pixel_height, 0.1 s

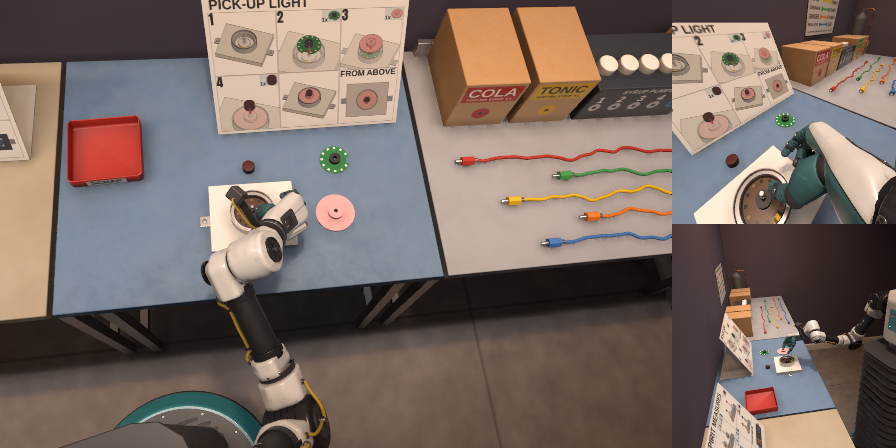R -13 985 429, -31 81 49, 84 0 54, 24, tips 15 20 124, 15 74 125, 6 43 73, -10 41 64, -22 39 58. Base. Camera 1075, 11 92 36, 99 -12 0

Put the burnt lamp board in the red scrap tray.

R255203085500499501499t500500500i500500500m500500501r500500501l501500501 B500500500
